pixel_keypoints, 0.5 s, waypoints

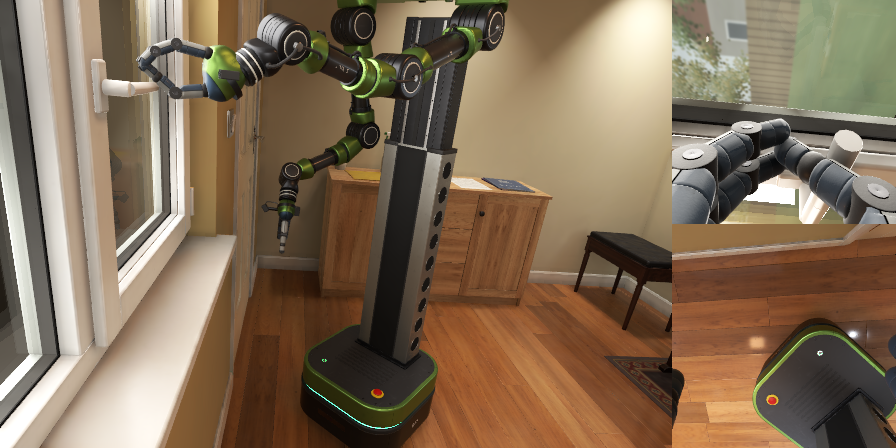R -188 63 1494, -15 95 26, -11 -27 95, 126, tips 0 -75 146, 12 74 147, -12 74 147. L -293 -249 670, -86 6 -50, -12 94 31, 0, tips 0 3 144, 12 -5 147, -12 -5 147. Camera 1360, 10 -94 -32

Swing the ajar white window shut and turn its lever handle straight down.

R449483503 L387277502312273502312253502t500501500i500502499m500502499
